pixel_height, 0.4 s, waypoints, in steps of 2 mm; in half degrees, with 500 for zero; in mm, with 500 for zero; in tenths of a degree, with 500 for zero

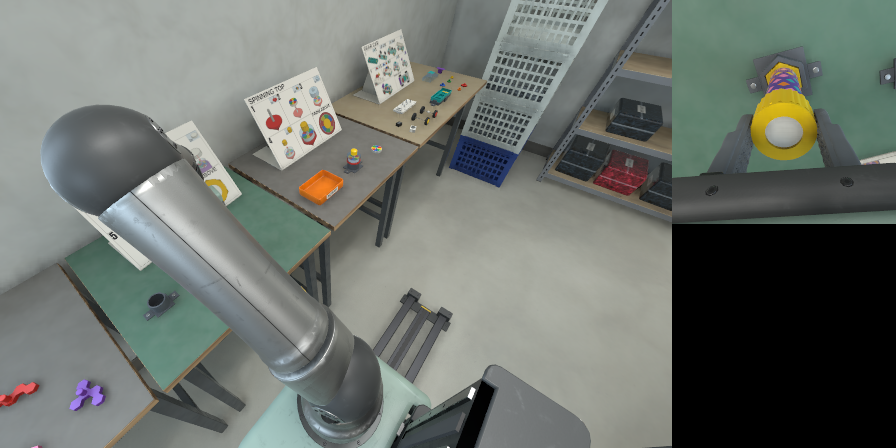R -335 572 479, 0 100 0, -74 0 -67, 51. Base. Camera 1537, 0 75 66, 100 0 0

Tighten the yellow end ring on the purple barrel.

R211231482500503500515
